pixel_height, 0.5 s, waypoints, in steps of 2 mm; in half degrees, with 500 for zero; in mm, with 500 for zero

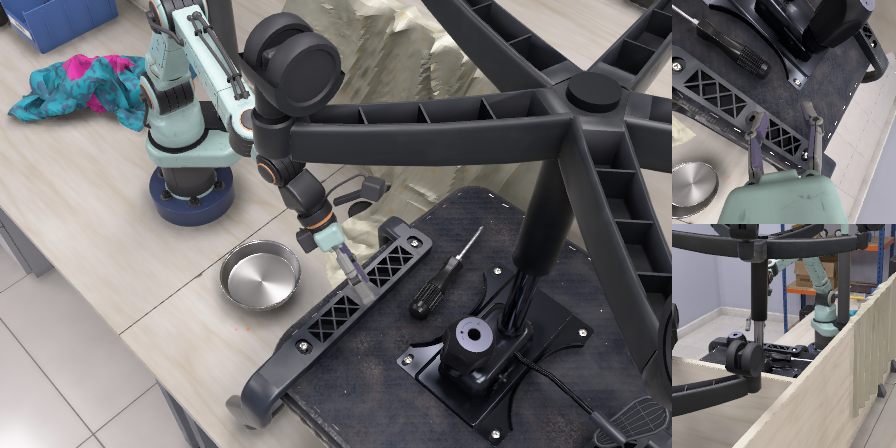R 36 759 486, 51 77 -38, 10 -50 -86, 43. Camera 1828, 0 79 61, 100 0 0

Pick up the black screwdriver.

R419264531498441554500
